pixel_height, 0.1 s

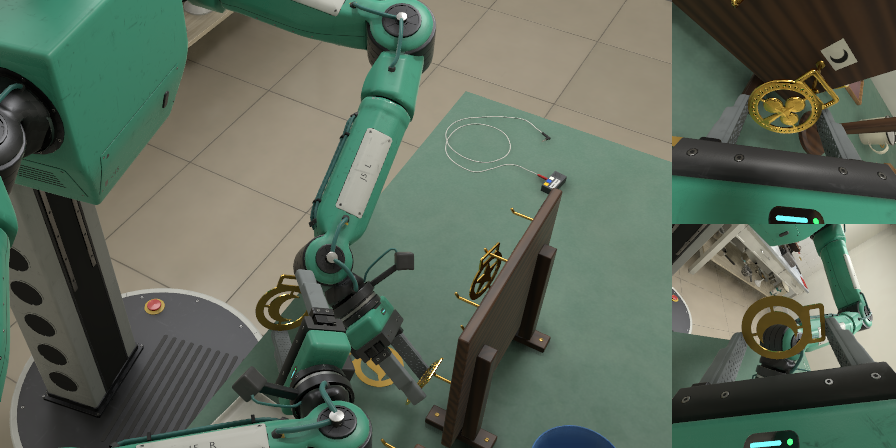R -56 808 639, -26 13 96, 34 -92 21, 87. L 109 978 647, 63 54 -56, -22 -57 -79, 74. Camera 1064, 0 72 70, 100 0 0

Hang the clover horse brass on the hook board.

R292309257500500500489 L414374097500500501489
